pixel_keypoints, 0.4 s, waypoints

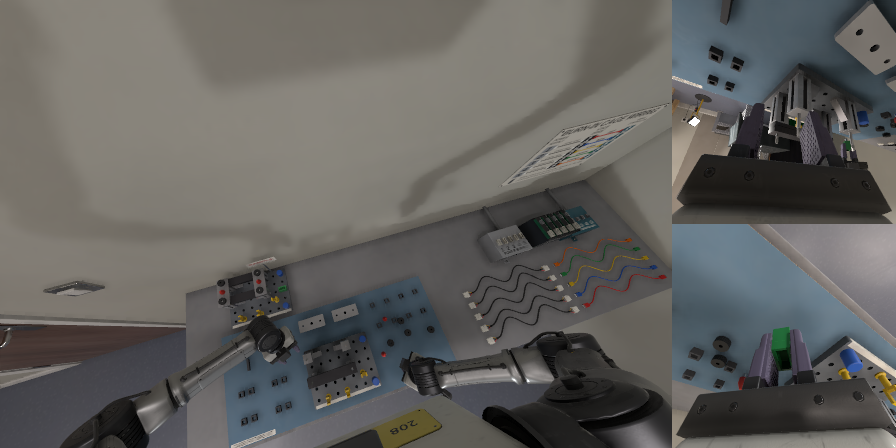R 257 504 787, 0 43 90, -47 80 -38, 17. L -159 432 755, 28 69 66, 78 -57 27, 44. Base. Camera 1011, 0 -43 -90

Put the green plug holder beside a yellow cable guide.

R556714502548701498549711505 L417679501440670529430697520 B500500500
